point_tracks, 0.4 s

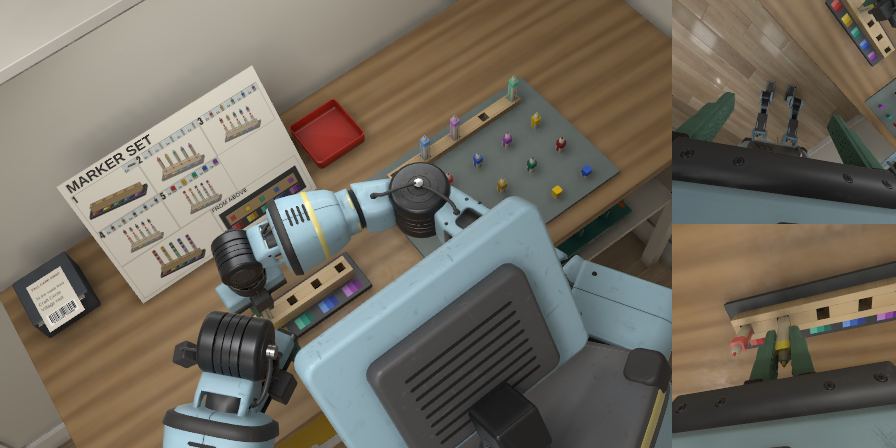R -134 150 1513, 12 46 88, 82 -55 17, 14. L -83 228 1096, 13 45 88, 44 -82 36, 110. Base. Camera 1481, -13 -46 -88
0: (247.5, 279.1, 1.407)
1: (253.7, 310.7, 1.510)
2: (269.5, 300.1, 1.516)
10: (252.7, 368.6, 0.990)
11: (294.5, 352.5, 1.119)
12: (248.9, 441.2, 1.072)
base: (0.000, 0.000, 0.000)

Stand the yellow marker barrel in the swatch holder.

0: (247.8, 279.6, 1.410)
1: (257.1, 309.0, 1.514)
2: (266.4, 302.7, 1.518)
